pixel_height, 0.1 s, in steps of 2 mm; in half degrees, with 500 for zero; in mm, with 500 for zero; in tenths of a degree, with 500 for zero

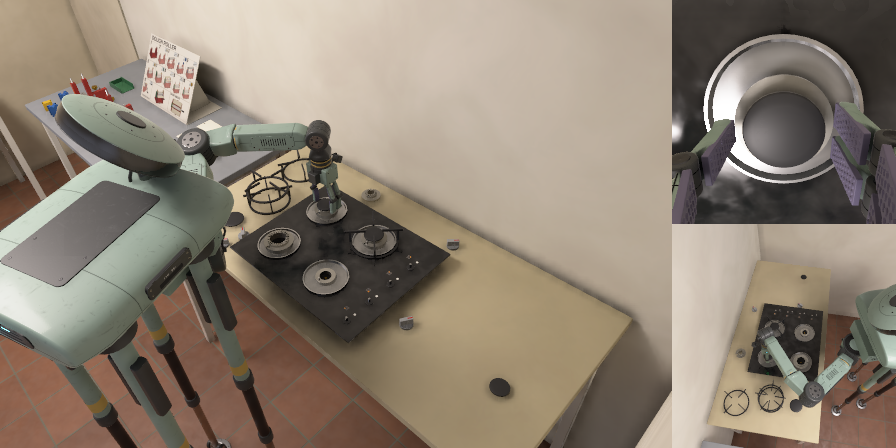R -118 1060 1302, 0 100 0, 75 1 -66, 70. Base. Camera 1972, -5 66 75, 100 8 0

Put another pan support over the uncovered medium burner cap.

R324198460
